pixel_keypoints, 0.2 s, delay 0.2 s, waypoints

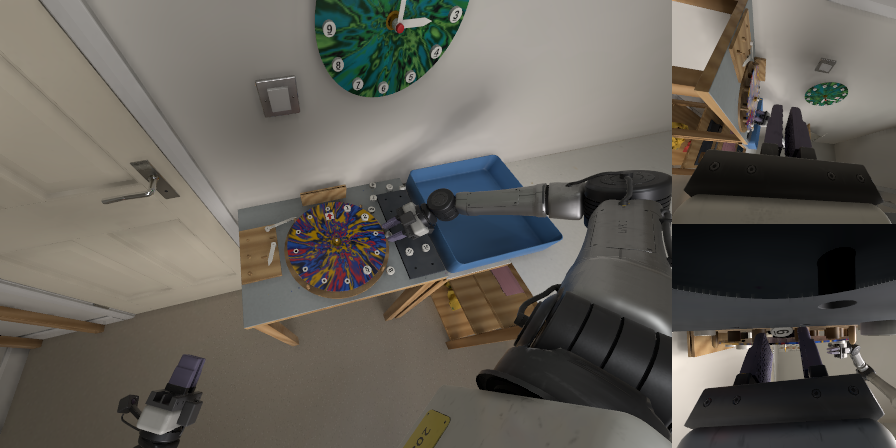R 169 25 759, -78 45 44, 29 88 -39, 34. L -296 285 499, 21 -85 48, 0 -49 -87, 8. Base. Head -43 59. Camera 693, 0 -51 -86

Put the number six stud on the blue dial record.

R588485505551506497554516514 L324817500352706494361705505 B499500500 E500500
